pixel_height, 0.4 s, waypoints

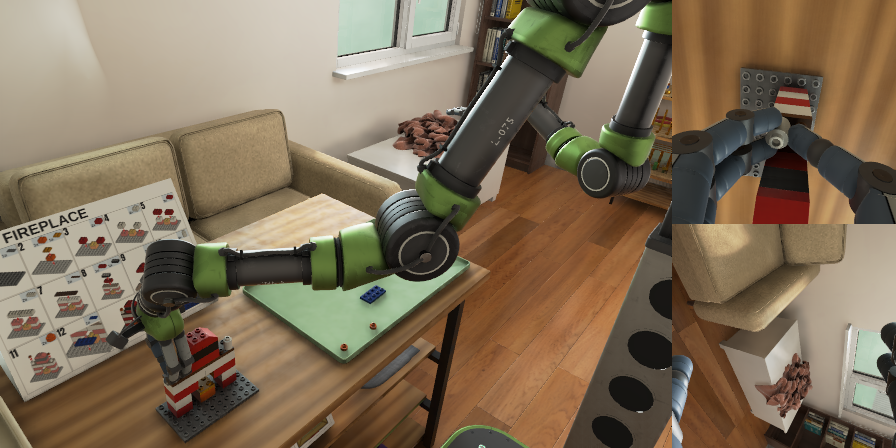R 383 482 1390, -45 50 74, -34 -86 38, 126, tips 0 -75 146, 12 74 147, -12 74 147. L -250 641 608, 6 100 -4, -73 7 68, 4, tips 0 10 144, 12 -10 146, -12 -11 147. Base. Camera 751, 2 50 87, 100 -4 0

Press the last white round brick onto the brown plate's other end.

R459134270t500500500i500500500m500500500 L170366117500500499511t500507500i500493500m500493500 B500500500
